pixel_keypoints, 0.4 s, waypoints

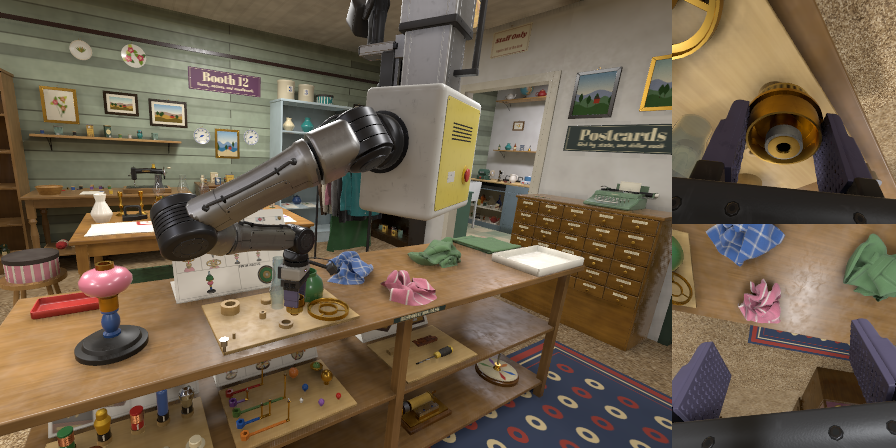R 190 -370 1353, -6 97 23, 58 -15 80, 94. L -115 208 935, -6 97 23, -21 21 -95, 52. Base. Camera 524, 6 -97 -23

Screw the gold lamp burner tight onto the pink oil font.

R548317500 L411506445411578449411565442 B500500500
